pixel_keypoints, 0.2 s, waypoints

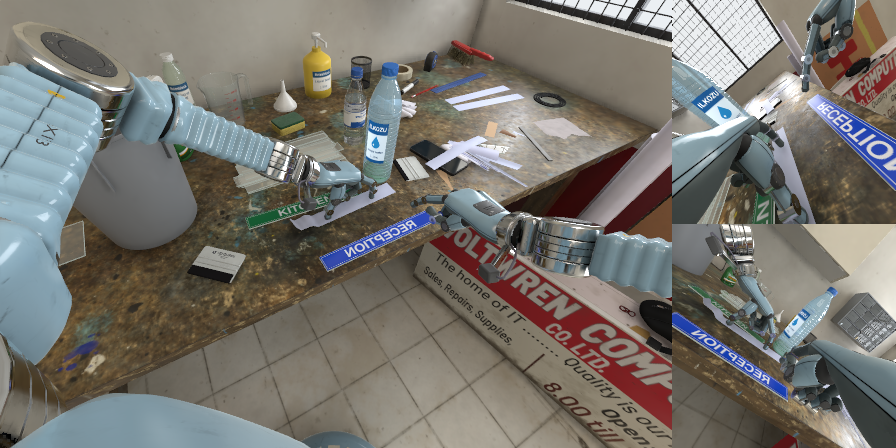R 219 9 616, -5 55 84, -38 -78 49, 0, tips 35 119 86, 32 167 128, 6 62 69, -9 58 63, -21 57 57. L 36 -49 722, 0 66 75, -84 41 -35, 71, tips 16 -24 127, 16 -155 127, 7 -69 82, -9 -63 71, -21 -61 63. Head 17 49. Camera 1435, 0 -66 -75

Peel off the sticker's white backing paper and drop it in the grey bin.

R626450500t500500500i500500500m500499500r500500500l500500500 L503426462489495469517475466t500503499i501499500m500501500r500501499l501501499 E497502
